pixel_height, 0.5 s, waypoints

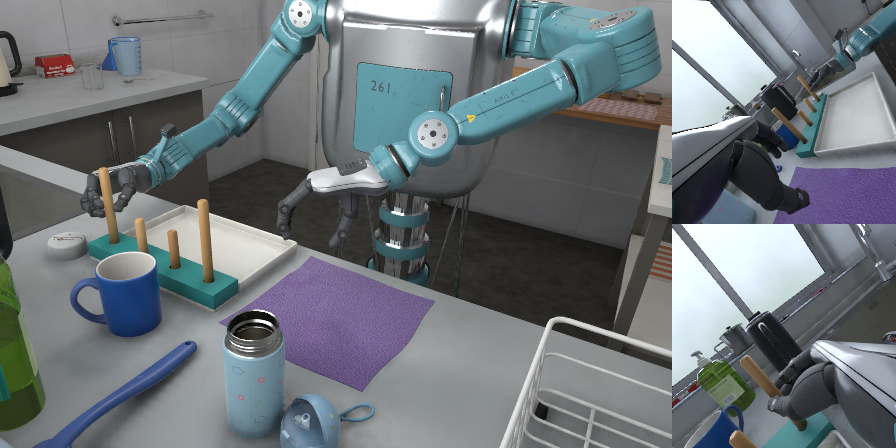R -368 382 803, 27 15 -95, -96 -3 -28, 10, tips 15 31 125, 21 56 125, 4 56 125. L -21 363 691, -33 94 -5, 93 34 17, 60, tips 15 -9 125, 21 -85 125, 4 -84 125. Base. Camera 479, 2 45 89, 100 -4 0

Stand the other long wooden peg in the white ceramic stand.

R107206095501500500503t500498500i500502500m500501500 L325245106504485493499t500500500i500500499m500501500 B500500500
